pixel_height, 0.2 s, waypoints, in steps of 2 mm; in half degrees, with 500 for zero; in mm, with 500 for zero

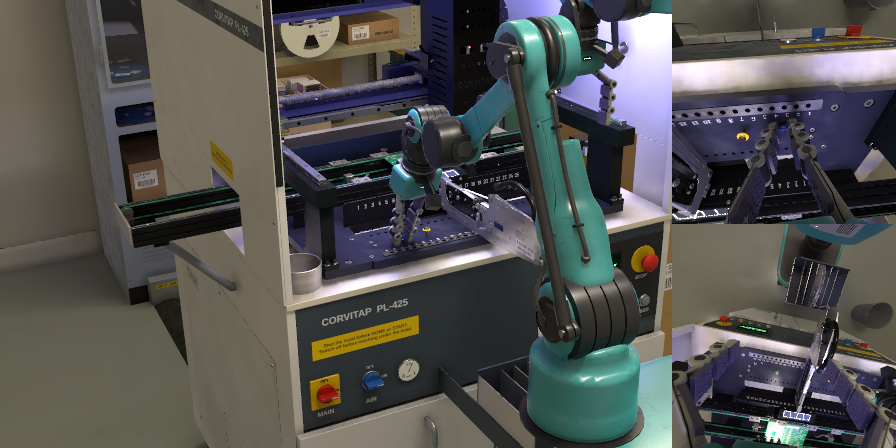R 403 561 1684, 0 100 0, -92 0 -39, 116. L 92 769 1725, -18 94 29, -85 0 -53, 14. Camera 1692, -2 40 92, 100 5 0

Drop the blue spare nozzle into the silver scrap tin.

R573129565500500500500 L400229466500500500486
